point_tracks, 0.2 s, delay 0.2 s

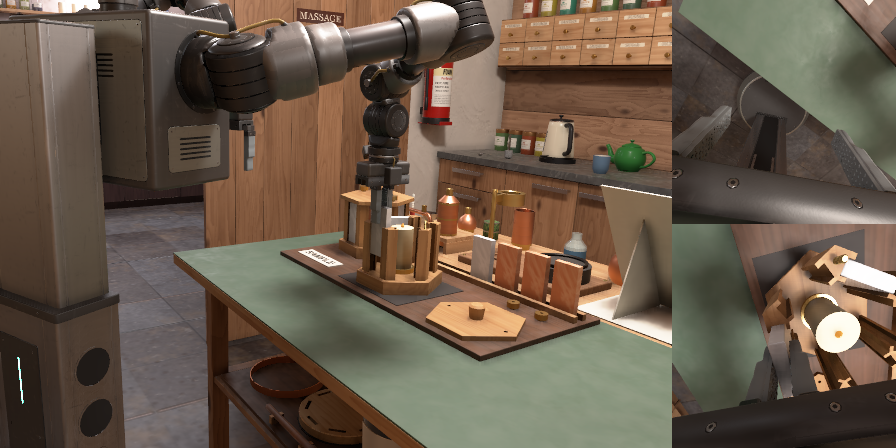R 96 -15 1294, -4 97 23, 83 -10 54, 14. L -238 -135 1306, -3 97 23, 85 15 -50, 110. Base. Camera 1252, 3 -97 -23
0: (382.5, 160.9, 1.267)
1: (373.4, 216.9, 1.285)
2: (385.7, 215.5, 1.303)
10: (225.4, 105.3, 1.278)
11: (249.0, 164.1, 1.273)
12: (203.8, 158.4, 1.339)
base: (0.000, 0.000, 0.000)

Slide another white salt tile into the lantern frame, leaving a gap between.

0: (381.7, 180.4, 1.276)
1: (375.1, 235.4, 1.298)
2: (382.3, 234.4, 1.309)
10: (225.5, 105.3, 1.278)
11: (249.1, 164.2, 1.273)
12: (203.8, 158.4, 1.339)
